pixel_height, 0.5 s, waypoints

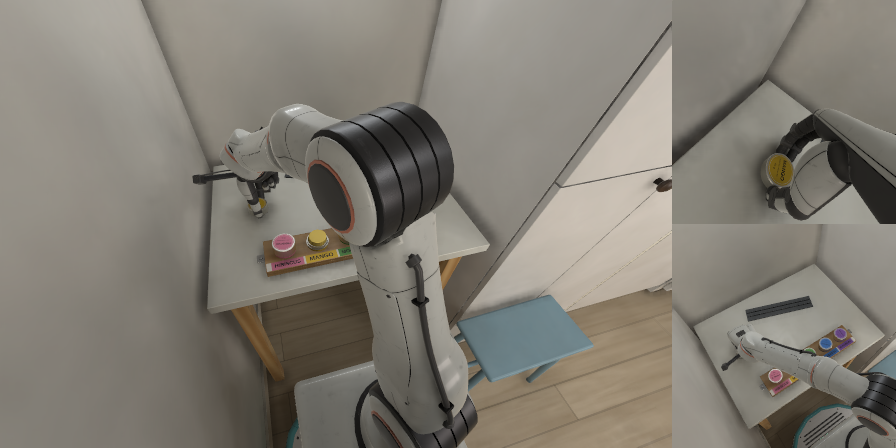R -235 597 616, 0 100 -1, -25 1 97, 53, tips 21 29 176, 34 104 178, 9 103 178, -14 57 92, -30 56 83. Camera 622, 0 74 67, 100 0 0

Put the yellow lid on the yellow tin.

R260200048500500500484t500515497i499492498m500493498r500500492l501502493
